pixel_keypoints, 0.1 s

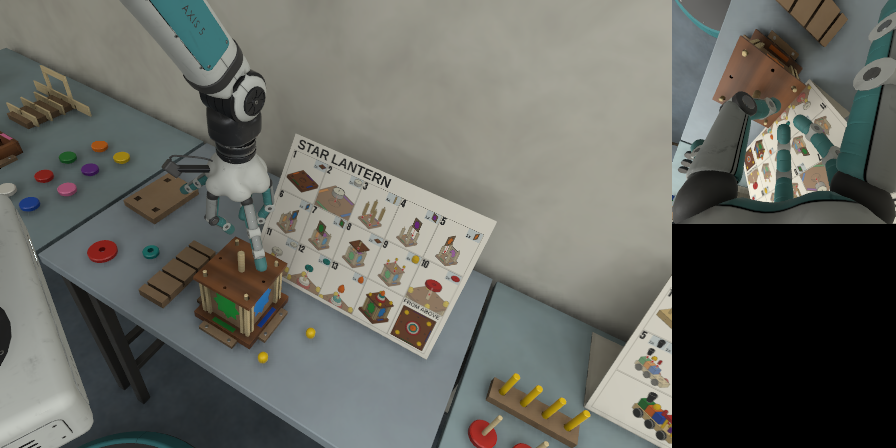R -170 -4 757, -13 70 70, 71 -43 55, 24, tips 0 -20 147, 113 -37 129, 12 16 147, -12 16 146, -109 -35 133. Base. Camera 755, 13 -70 -70

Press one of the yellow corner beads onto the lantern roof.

R401413503393500503414485503i500500500m500500500r500500500l496499496
